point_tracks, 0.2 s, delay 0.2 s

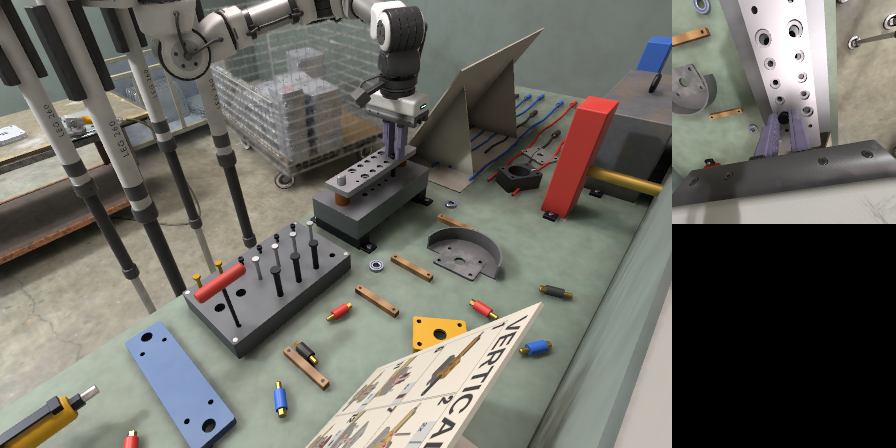R 119 -146 760, 5 78 62, -73 -40 56, 15. Base. Camera 1343, -5 -78 -62
0: (396.4, 91.5, 0.685)
1: (400.7, 153.3, 0.750)
2: (386.7, 148.3, 0.770)
base: (0.000, 0.000, 0.000)

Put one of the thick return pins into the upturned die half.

0: (396.3, 91.7, 0.685)
1: (403.2, 154.3, 0.747)
2: (384.3, 147.6, 0.773)
